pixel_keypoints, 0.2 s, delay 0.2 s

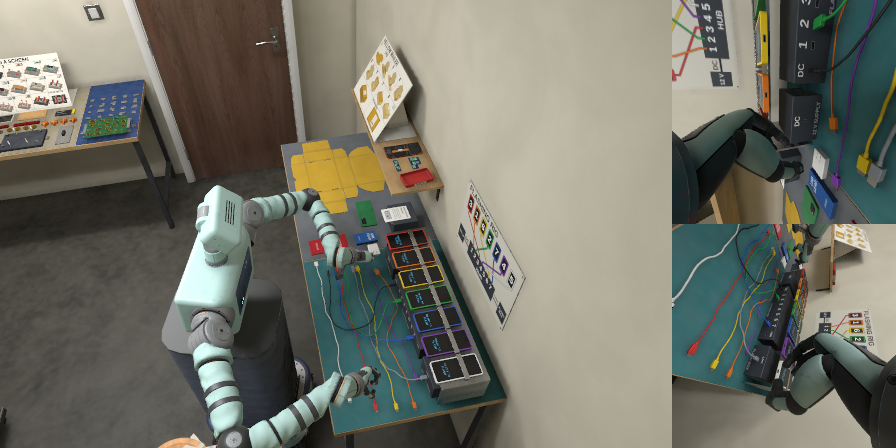R 123 488 1452, 58 65 49, 28 -73 63, 11, tips 15 23 91, 14 56 92, 6 37 63. L 113 130 1912, 8 2 100, -100 6 7, 16, tips 12 -19 105, 13 -60 105, 5 -36 63. Base. Camera 1635, -3 -67 -75

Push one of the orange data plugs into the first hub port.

R517710501539745503541736499t500500500i500499500m500500500 L527549501522548502534546501t500500500i500499500m500500500 B500498490
